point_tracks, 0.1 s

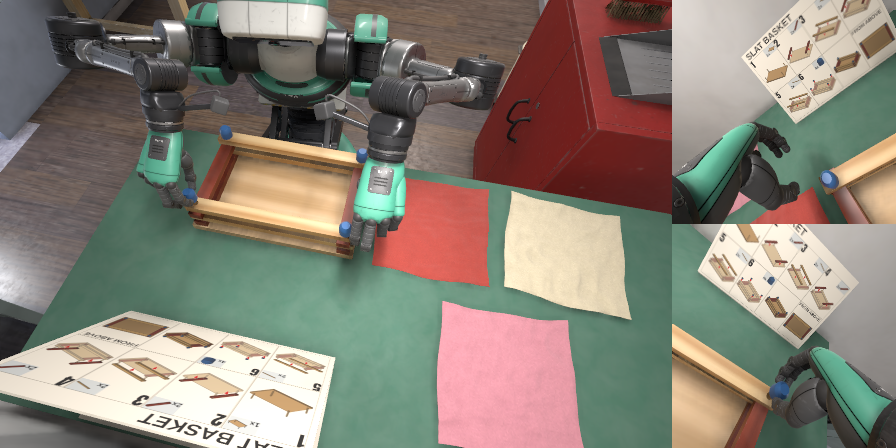R -294 -61 698, -1 46 89, -21 87 -45, 19, tips 15 29 124, 24 63 125, 7 64 125, -10 43 56, -22 42 51. L 49 3 614, -1 49 87, 19 -86 48, 44, tips 15 -18 124, 24 -76 125, 6 -76 125, -10 -41 66, -22 -39 60. Base. Camera 1511, 1 -48 -88
0: (160.9, 154.3, 0.591)
1: (190.9, 184.4, 0.706)
2: (183.0, 200.5, 0.689)
3: (0.015, 0.029, 0.124)
4: (0.024, 0.063, 0.125)
5: (0.007, 0.064, 0.125)
6: (-0.010, 0.043, 0.056)
7: (-0.022, 0.042, 0.051)
10: (369.8, 185.2, 0.509)
11: (365.9, 209.7, 0.629)
12: (360.3, 241.0, 0.599)
13: (0.015, -0.018, 0.124)
14: (0.024, -0.076, 0.125)
15: (0.006, -0.076, 0.125)
16: (-0.010, -0.041, 0.066)
17: (-0.022, -0.039, 0.060)
base: (0.000, 0.000, 0.000)

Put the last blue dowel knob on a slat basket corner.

0: (161.8, 154.4, 0.594)
1: (190.1, 187.3, 0.706)
2: (185.3, 197.4, 0.695)
3: (0.016, 0.039, 0.121)
4: (0.023, 0.057, 0.124)
5: (0.006, 0.059, 0.123)
7: (-0.021, 0.042, 0.051)
10: (369.7, 185.3, 0.509)
11: (365.9, 209.7, 0.629)
12: (360.3, 241.1, 0.599)
13: (0.015, -0.017, 0.124)
16: (-0.010, -0.040, 0.065)
17: (-0.021, -0.039, 0.060)
